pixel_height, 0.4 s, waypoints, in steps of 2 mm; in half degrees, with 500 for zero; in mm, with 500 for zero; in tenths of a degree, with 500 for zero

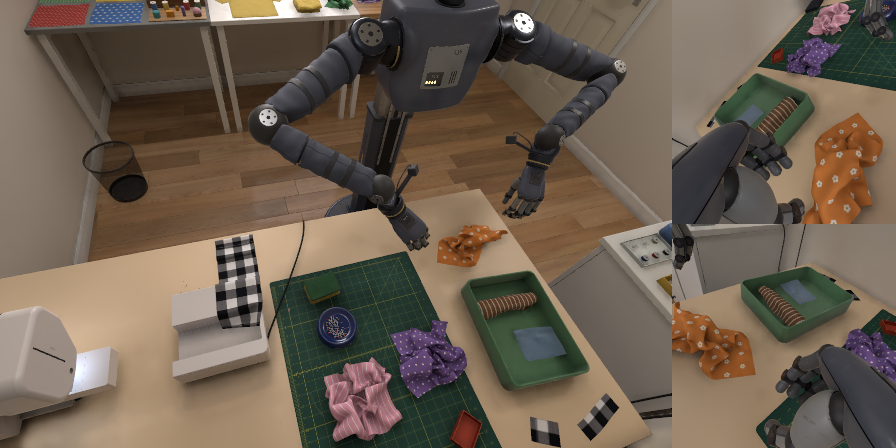R 288 785 550, 25 91 34, 70 7 -71, 32, tips 15 26 123, 21 71 125, 4 74 125, -12 72 122, -28 74 109. L 588 756 642, -12 99 1, 20 1 98, 34, tips 15 -23 124, 21 -71 125, 4 -71 125, -12 -72 122, -28 -74 109. Base. Camera 1677, 6 81 58, 100 -8 0

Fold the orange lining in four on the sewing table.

R412231446500500500502t500496501i500500501m500498500r500500500l500500500 L503210441501498497501t500500500i500501500m500500500r500499500l500500500 B500500500
